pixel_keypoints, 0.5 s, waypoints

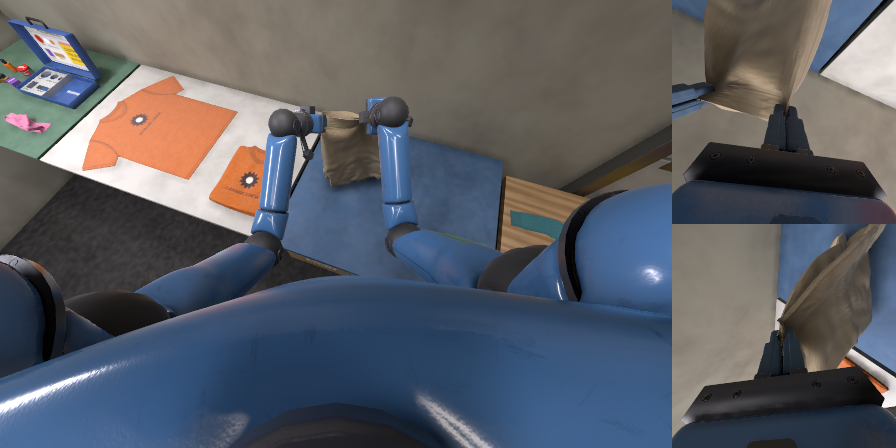R 102 -351 749, -15 -37 92, 4 92 38, 7. L -47 -339 746, 37 -41 83, -93 -19 32, 6. Base. Head -6 67. Camera 1737, 0 -39 -92

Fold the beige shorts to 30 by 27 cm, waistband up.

R531369503523366508522374502 L458371515473369516483370510 B500500500
